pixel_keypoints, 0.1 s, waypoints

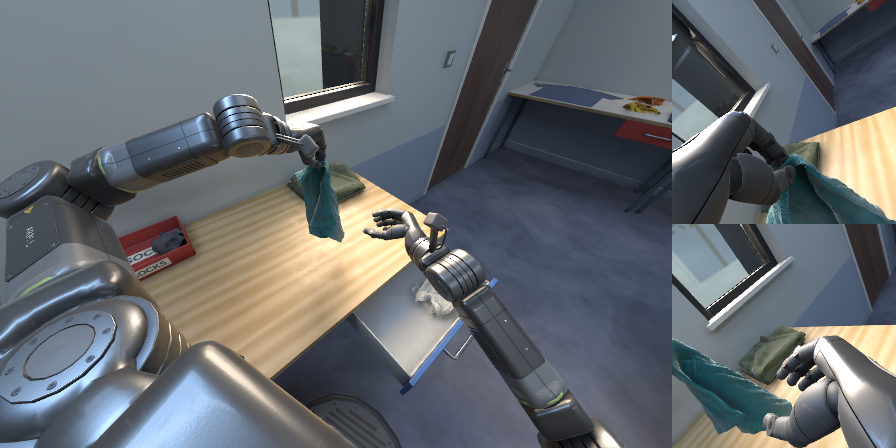R 93 -1 556, -81 -7 58, 49 -62 61, 41, tips 15 19 125, 21 75 125, 4 75 125, -13 76 122, -28 78 109. L -43 -144 542, 20 43 88, -46 83 -31, 0, tips 17 -46 122, 16 -60 126, 4 -57 125, -13 -50 122, -28 -53 109. Base. Head 30 44. Camera 1444, 0 -71 -70

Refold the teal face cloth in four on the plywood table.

R576507513522506502531487495t500500499i500500501m500500500r500500500l500500500 L465348499t503475486i503523491m500509495r500499500l500499500 B500500500 E498501
